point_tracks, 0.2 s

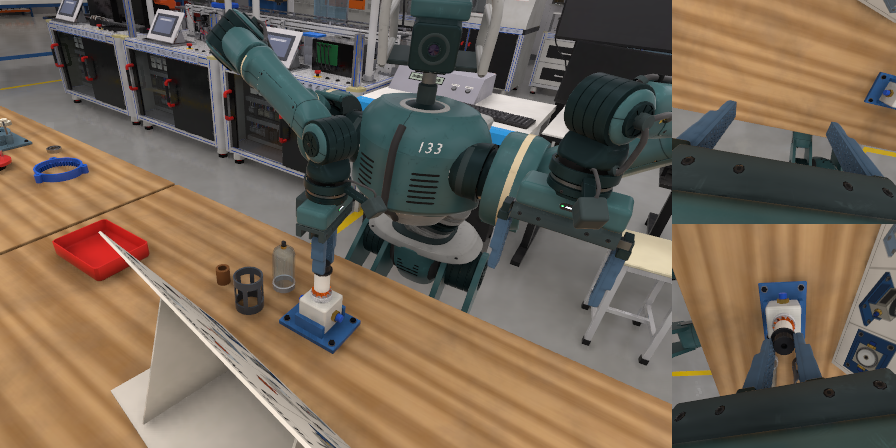R -21 61 704, -6 85 52, -40 45 -80, 24. L 259 64 533, -6 85 52, -83 -33 46, 110. Base. Camera 560, 6 -85 -52
0: (325.8, 195.1, 0.642)
1: (327.9, 252.9, 0.721)
2: (316.5, 267.0, 0.686)
10: (576.0, 188.0, 0.471)
11: (490.7, 254.9, 0.563)
12: (600.0, 295.4, 0.504)
base: (0.000, 0.000, 0.000)

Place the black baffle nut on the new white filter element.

0: (325.9, 195.1, 0.642)
1: (329.5, 251.0, 0.726)
2: (314.8, 269.2, 0.681)
10: (575.9, 188.1, 0.471)
11: (490.7, 255.0, 0.563)
12: (599.9, 295.4, 0.504)
